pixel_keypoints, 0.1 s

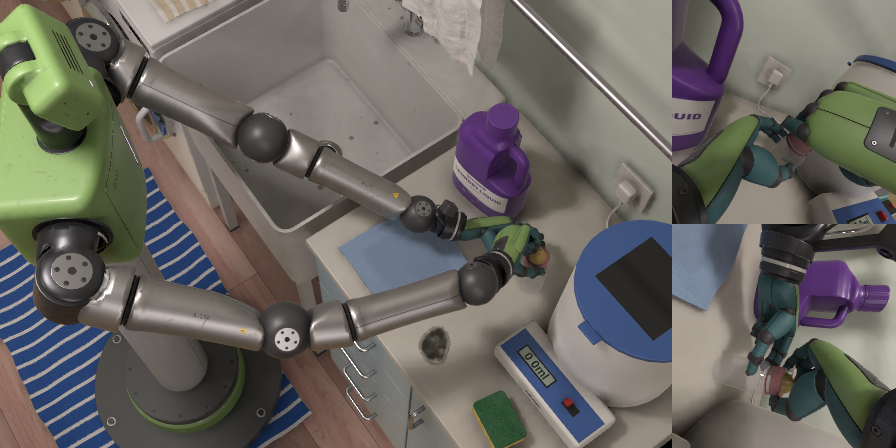R 376 61 1666, 79 25 56, -5 -89 45, 24, tips 15 19 124, 15 73 125, 7 44 66, -9 40 59, -21 40 54. L 359 76 1705, 59 80 -7, -79 56 -24, 43, tips 14 -32 124, 24 -91 125, 7 -89 125, -10 -43 56, -22 -41 51. Camera 2510, -5 -45 -89

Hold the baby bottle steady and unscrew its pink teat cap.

R654532497700557502695536498t501517496i502482496m500500498r500500499l500501499 L647483500676567501694546499t504476491i499512500m499512499r500501501l500500500
